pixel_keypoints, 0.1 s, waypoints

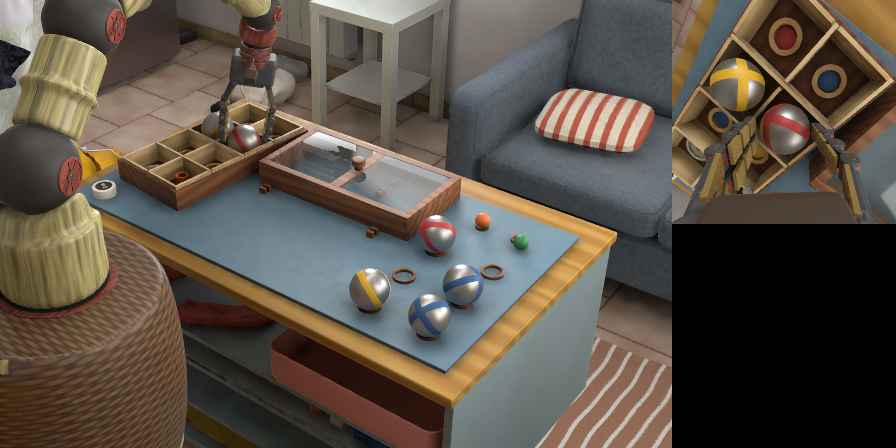R -195 -196 2082, -17 83 53, 99 13 11, 75. Base. Camera 1045, 0 -84 -54

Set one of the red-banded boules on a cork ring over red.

R415258487387332488430341488 B500500500
